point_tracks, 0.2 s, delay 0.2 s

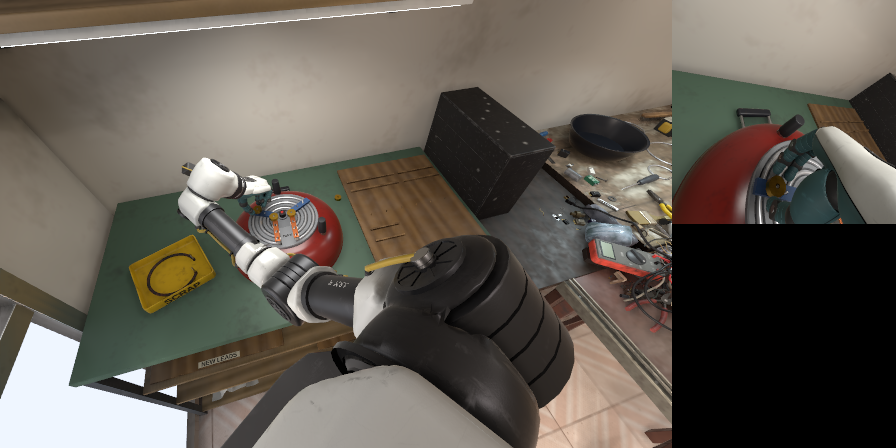R -230 -50 809, 0 64 77, 46 -69 56, 25, tips 15 26 124, 24 66 125, 6 66 124, -10 42 56, -22 42 51. Base. Head -51 51. Camera 732, 0 -63 -78
0: (245.2, 173.8, 0.716)
1: (250.7, 210.8, 0.796)
2: (260.3, 200.8, 0.821)
3: (0.015, 0.026, 0.124)
4: (0.024, 0.066, 0.125)
5: (0.006, 0.066, 0.124)
6: (-0.010, 0.042, 0.056)
7: (-0.022, 0.042, 0.051)
base: (0.000, 0.000, 0.000)
head: (-0.890, 0.888)

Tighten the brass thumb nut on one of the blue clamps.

0: (245.2, 173.1, 0.714)
1: (257.7, 210.6, 0.794)
2: (253.8, 199.6, 0.821)
4: (0.024, 0.069, 0.126)
5: (0.006, 0.068, 0.125)
6: (-0.010, 0.040, 0.063)
7: (-0.021, 0.040, 0.057)
